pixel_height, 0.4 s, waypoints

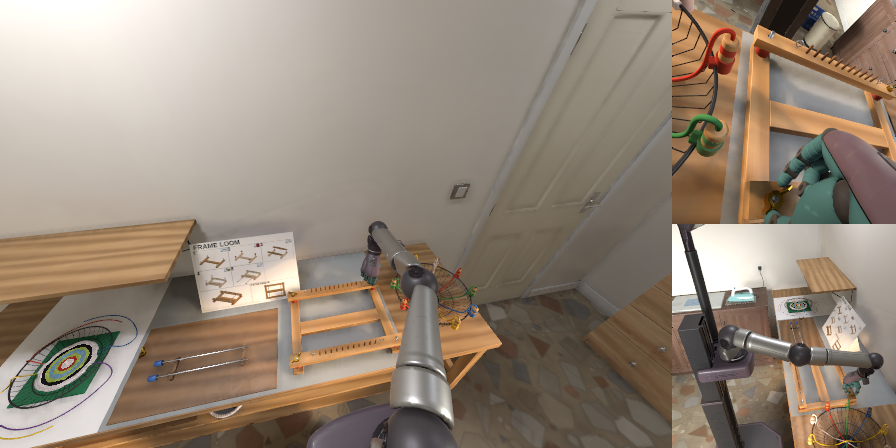R 168 809 651, 5 99 16, -30 17 -94, 13, tips 14 27 124, 15 66 125, 7 43 74, -10 41 66, -21 39 60. Base. Camera 889, 0 60 80, 100 0 0

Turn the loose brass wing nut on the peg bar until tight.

R373278086500437500499t503502500i500500501m500500500r500500500l499500500 B500501500
